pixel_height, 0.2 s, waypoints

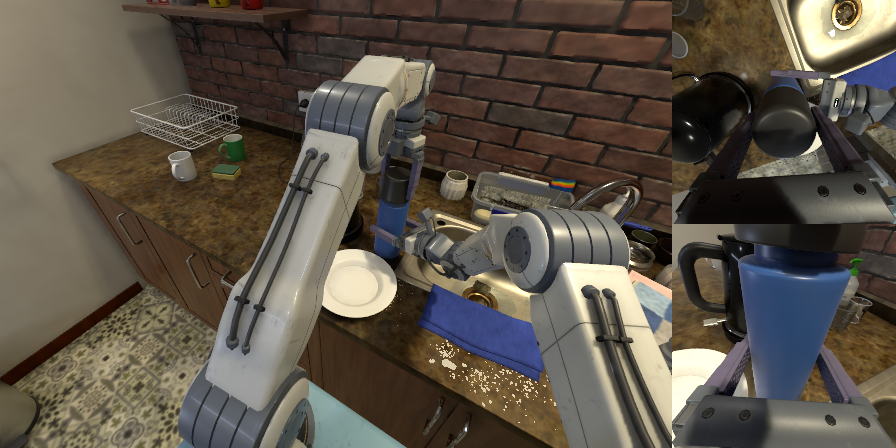R 139 521 617, -50 27 82, 85 0 52, 73. L 149 392 602, 0 100 0, 64 0 -77, 73. Camera 621, 0 65 76, 100 0 0

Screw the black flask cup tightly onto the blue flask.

R385223099500493500490 L396187226500564500490
